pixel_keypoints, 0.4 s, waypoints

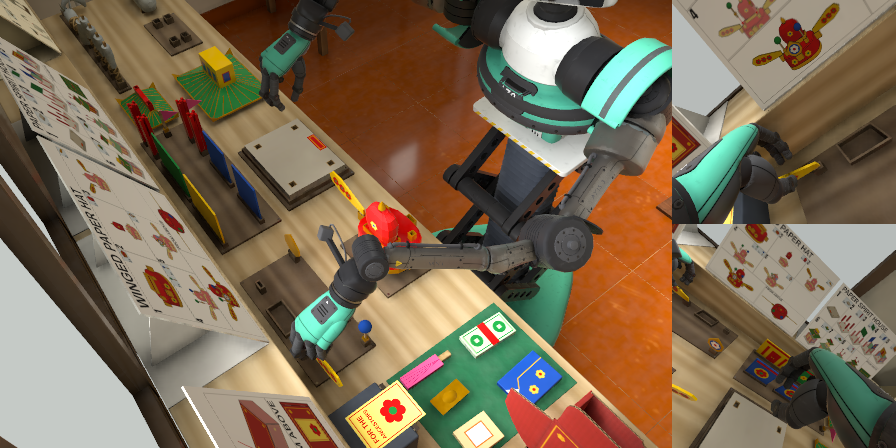R -102 -256 1217, 1 64 77, -81 45 -37, 22, tips 15 28 125, 24 65 125, 6 65 125, -10 40 66, -21 39 60. L -37 215 1069, 1 63 77, 82 -45 36, 22, tips 15 -28 125, 24 -65 125, 6 -65 125, -10 -40 66, -21 -39 60. Base. Camera 1057, -5 -62 -79

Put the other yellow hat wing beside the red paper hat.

R446238500460307501440320499t500501500i500500500r500499499l501501499 L478640526489682523472697525t500500500m500500500r500500500l500500500 B500500500
